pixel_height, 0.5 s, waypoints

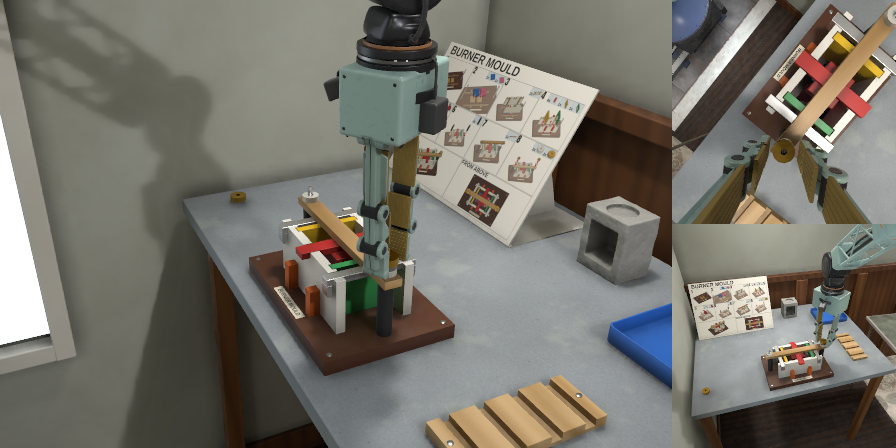R 67 419 757, 0 100 0, 55 0 84, 43. Base. Camera 571, 0 45 89, 100 0 0

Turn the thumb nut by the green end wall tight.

R386248152500500500475
